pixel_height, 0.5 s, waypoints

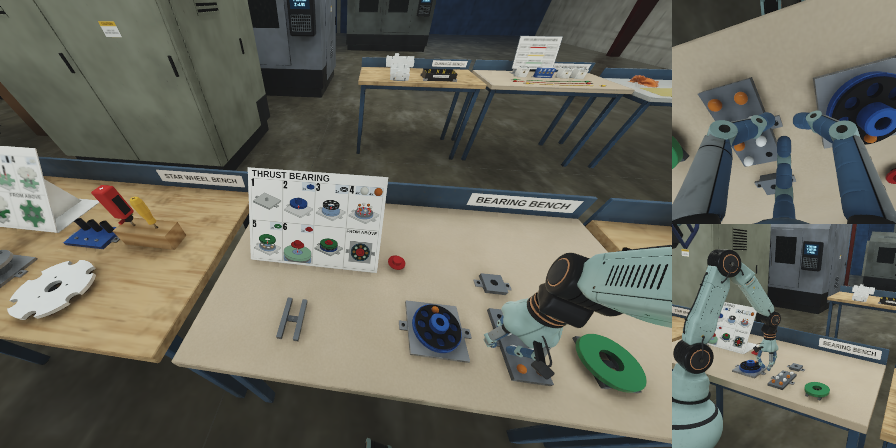R 380 560 184, -1 100 0, -61 0 79, 26, tips 0 -21 147, 18 10 146, -18 11 147. Base. Camera 632, 0 70 71, 100 0 0

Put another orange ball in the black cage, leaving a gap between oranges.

R525366035500511499500i500500500m501499499 B500500500
